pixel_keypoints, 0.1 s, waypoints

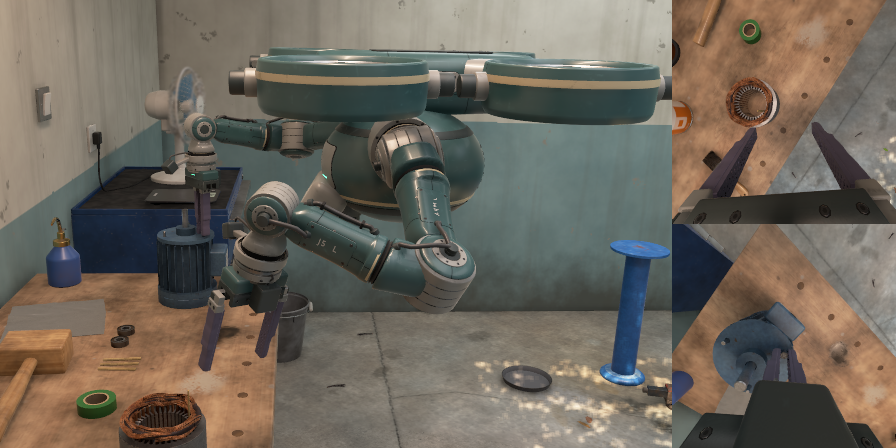R -299 12 1586, -2 96 26, 65 21 -73, 10. L -140 180 975, -27 87 42, 76 -8 64, 80. Camera 612, 2 -96 -26

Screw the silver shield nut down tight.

R366427500360505495375506505 L417583500
